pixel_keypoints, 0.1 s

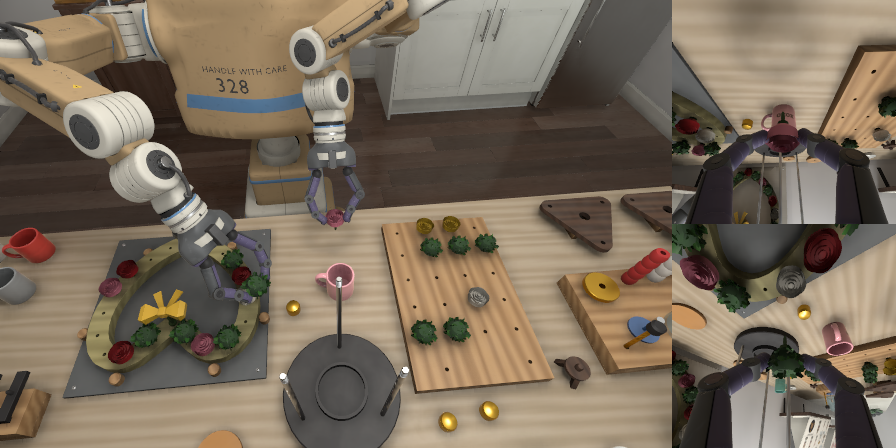R -136 102 574, 50 72 48, 49 -69 53, 30, tips 0 -23 145, 0 24 146. L -1 -15 691, 7 95 31, 99 -9 6, 30, tips 0 22 145, 0 -24 146. Base. Camera 655, -1 -62 -79

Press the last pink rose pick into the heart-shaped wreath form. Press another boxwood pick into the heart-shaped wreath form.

R369513500412601507424576493t500530485i500456475 L494396500507486500490488501t500470486i500544475 B500439502
